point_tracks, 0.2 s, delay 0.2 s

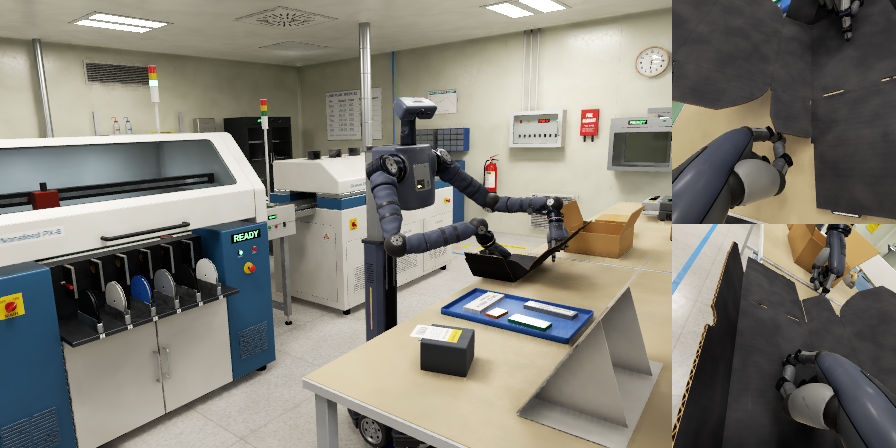R 628 188 1922, 3 98 19, 92 -10 37, 0, tips 33 78 94, 29 110 121, 5 40 64, -10 37 58, -22 37 54. L 923 131 2085, 4 96 27, 16 -28 95, 0, tips 33 -78 94, 28 -108 122, 5 -40 64, -10 -37 59, -22 -37 55. Base. Camera 1428, -3 -98 -19
0: (496.2, 241.3, 1.899)
1: (493.1, 271.4, 1.919)
2: (497.2, 270.7, 1.926)
3: (0.033, 0.078, 0.094)
4: (0.029, 0.110, 0.121)
5: (0.005, 0.040, 0.064)
6: (-0.010, 0.037, 0.058)
7: (-0.022, 0.037, 0.054)
10: (554.5, 226.6, 2.052)
11: (551.6, 253.0, 2.094)
12: (552.8, 254.5, 2.075)
13: (0.033, -0.078, 0.094)
14: (0.028, -0.108, 0.122)
15: (0.005, -0.040, 0.064)
16: (-0.010, -0.037, 0.059)
17: (-0.022, -0.037, 0.055)
base: (0.000, 0.000, 0.000)

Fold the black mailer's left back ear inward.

0: (496.7, 243.7, 1.903)
1: (492.4, 273.9, 1.920)
2: (496.5, 273.4, 1.927)
4: (0.028, 0.103, 0.124)
10: (538.7, 224.9, 2.075)
11: (538.6, 252.1, 2.102)
12: (539.9, 253.1, 2.083)
13: (0.033, -0.078, 0.095)
14: (0.029, -0.110, 0.121)
